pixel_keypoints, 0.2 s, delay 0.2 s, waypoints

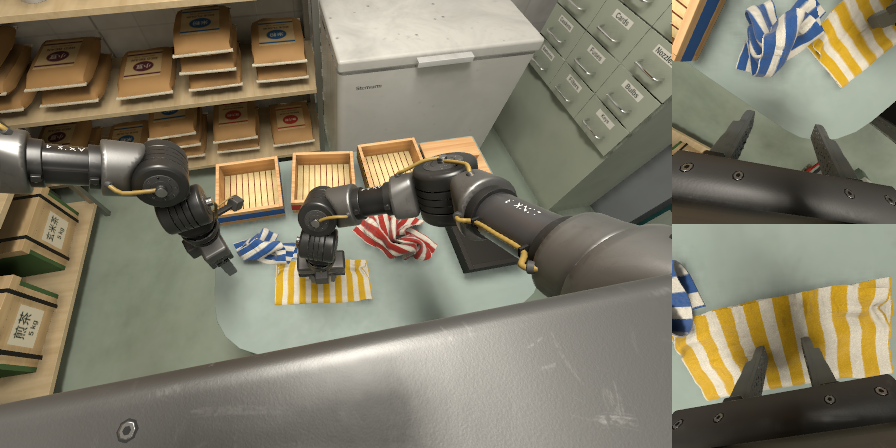R -34 142 824, 1 49 87, 100 -5 2, 42. L -258 76 712, 0 49 87, 58 71 -40, 70. Camera 808, 0 -49 -87

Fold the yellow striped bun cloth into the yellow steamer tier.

R484552505475580503498577504 L368512500396570500379526500
